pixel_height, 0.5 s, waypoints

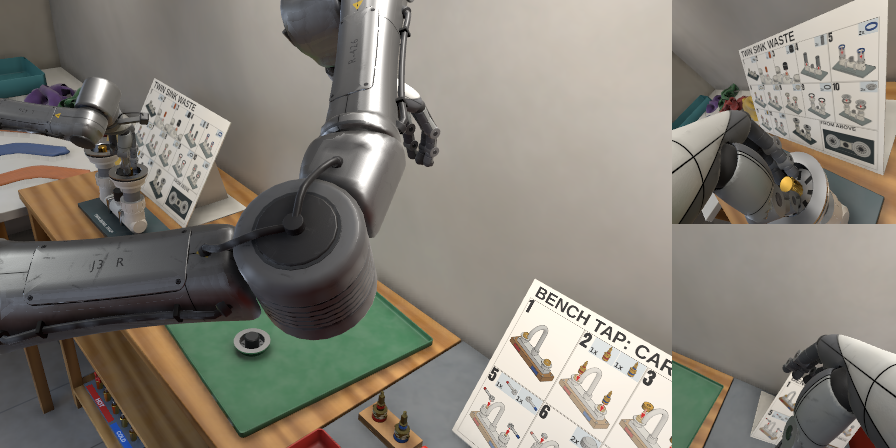R 79 353 770, 0 100 0, 88 0 47, 104, tips 9 -10 133, 25 112 135, 7 113 135, -11 113 131. L -463 649 1309, 0 100 1, 13 0 -99, 14, tips 16 -33 134, 26 -62 136, 7 -65 136, -11 -43 71. Base. Camera 843, 3 51 86, 100 -5 0

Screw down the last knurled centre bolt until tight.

R380158489500500500500 L127166193500544500486t501483496i497508497m499508496r500500496 B500500500
